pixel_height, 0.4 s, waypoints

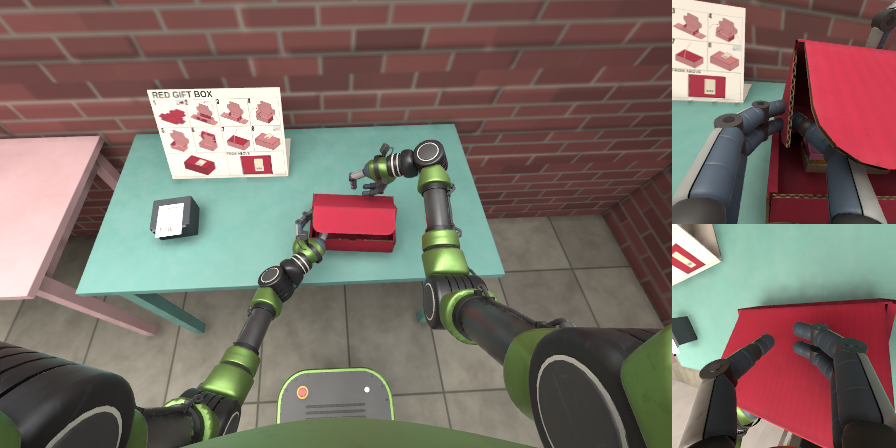R 74 743 557, -41 89 19, 91 42 -3, 20, tips 0 -19 145, 12 18 147, -12 18 147. L -67 789 486, 7 6 100, 100 -1 -7, 0, tips 0 10 144, 12 -5 145, -12 -6 146. Base. Camera 906, 0 86 50, 100 0 0

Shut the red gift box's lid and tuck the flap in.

R353192150500500500501t500500500i500500500m500500500 L313215116500500500502t500502500i500498500m500497500 B500501500
